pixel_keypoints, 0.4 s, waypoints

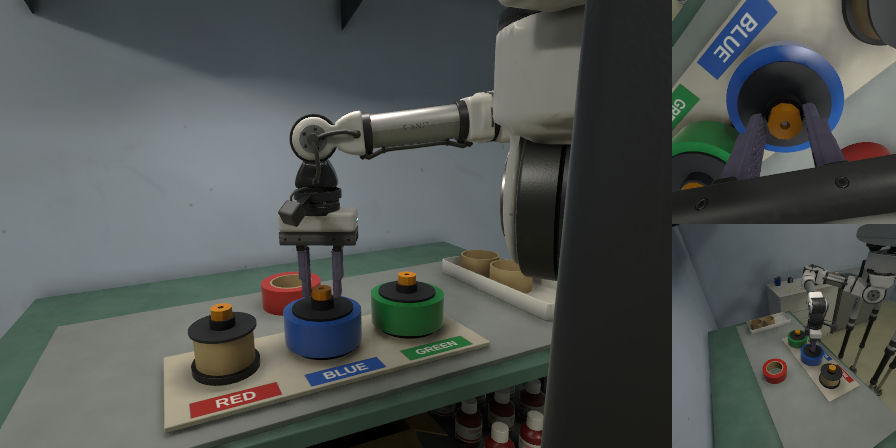R -21 98 643, 4 98 21, -99 1 15, 36. Base. Camera 1140, -4 -98 -21

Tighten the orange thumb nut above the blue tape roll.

R482479500498587535471602464 B500500500
